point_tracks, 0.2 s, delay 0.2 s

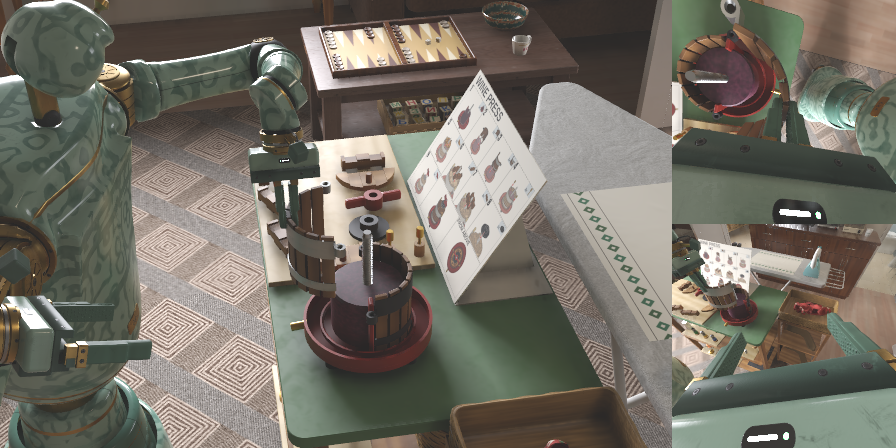R -245 121 1059, 83 4 56, 53 26 -81, 110. L -78 -7 1534, 6 95 32, -99 10 -10, 8. Base. Camera 1172, -3 -80 -60
0: (11.6, 332.3, 0.992)
1: (100.7, 310.0, 1.112)
2: (140.5, 350.4, 1.007)
10: (281.7, 147.8, 1.496)
11: (279.3, 219.5, 1.532)
12: (296.0, 217.8, 1.535)
base: (0.000, 0.000, 0.000)

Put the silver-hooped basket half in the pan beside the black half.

0: (11.6, 332.1, 0.992)
1: (100.6, 309.8, 1.112)
2: (140.4, 350.1, 1.007)
10: (300.6, 174.9, 1.525)
11: (297.8, 244.2, 1.563)
12: (309.8, 243.7, 1.564)
